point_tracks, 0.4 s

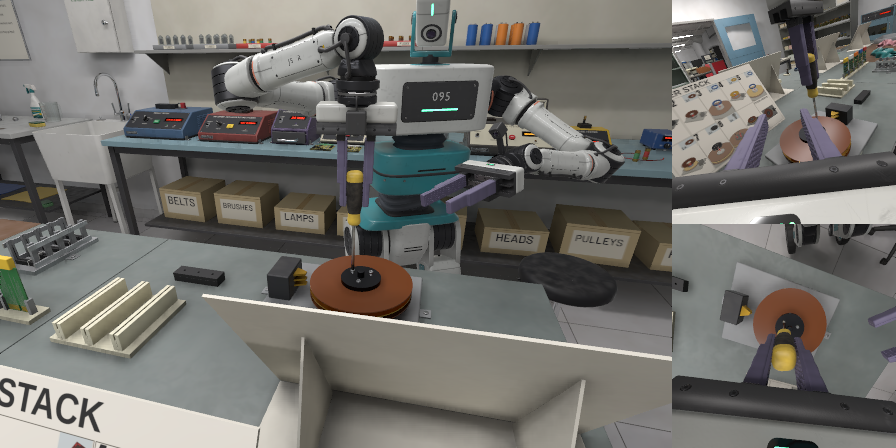R 33 -46 677, -1 91 42, 100 4 -6, 29. L 194 -41 701, -82 38 -43, -54 -25 80, 52. Base. Camera 463, -1 -91 -41
0: (355.3, 130.4, 0.627)
1: (340.0, 197.0, 0.679)
2: (366.9, 197.9, 0.676)
10: (480.1, 180.0, 0.753)
11: (424.3, 197.2, 0.730)
12: (453.7, 205.2, 0.672)
base: (0.000, 0.000, 0.000)

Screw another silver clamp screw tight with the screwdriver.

0: (353.2, 131.0, 0.628)
1: (346.4, 194.8, 0.693)
2: (358.2, 201.4, 0.662)
10: (480.1, 180.4, 0.753)
11: (424.3, 197.5, 0.730)
12: (453.7, 205.5, 0.672)
